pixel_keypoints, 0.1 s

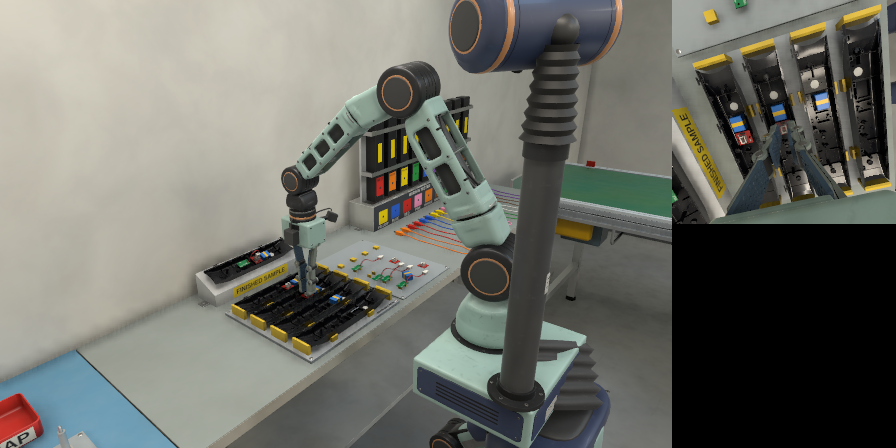R -72 154 1237, 4 93 37, 74 23 -64, 13. Base. Camera 1448, -3 -93 -37

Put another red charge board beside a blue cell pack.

R474510504471571504480577504 B500500500
